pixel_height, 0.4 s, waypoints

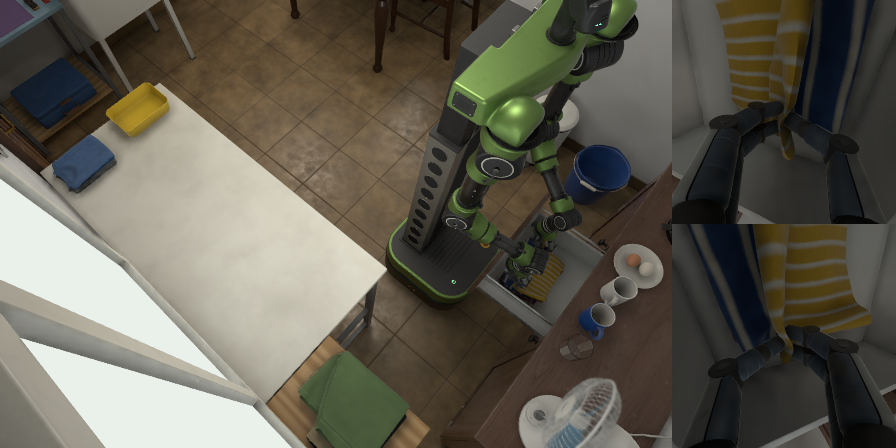R 662 1752 553, 28 94 -18, 71 -33 -63, 0, tips 0 -8 142, 12 8 144, -12 8 145. L 782 1753 688, 19 94 -29, -71 33 63, 0, tips 0 7 143, 12 -9 145, -12 -8 144. Base. Camera 1827, -3 91 42, 100 3 0

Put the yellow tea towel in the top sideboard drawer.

R513279061505500506500t500518490i500485493m500485493 L537248060506500506500t500482490i500515493m500516493
